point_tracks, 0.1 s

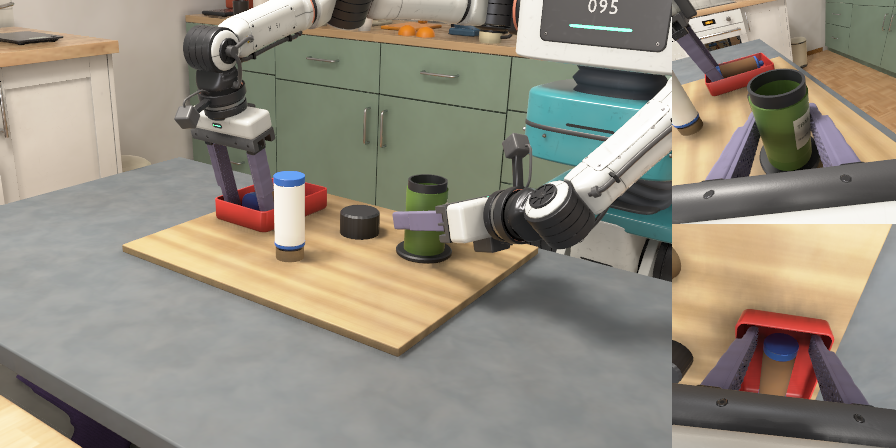R -135 -29 1188, 14 83 54, -80 -22 56, 65. L 120 -11 1077, -51 0 86, 85 -18 50, 57. Base. Camera 431, 1 -94 -35
0: (232.2, 136.7, 1.123)
1: (269.1, 210.7, 1.164)
2: (229.3, 199.3, 1.212)
10: (476.1, 214.8, 0.974)
11: (440.5, 210.8, 1.096)
12: (397.6, 220.1, 1.057)
base: (0.000, 0.000, 0.000)

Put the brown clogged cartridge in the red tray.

0: (232.1, 136.5, 1.123)
1: (270.3, 210.8, 1.162)
2: (228.3, 198.7, 1.213)
10: (476.1, 214.7, 0.974)
11: (437.8, 211.4, 1.094)
12: (400.5, 219.4, 1.060)
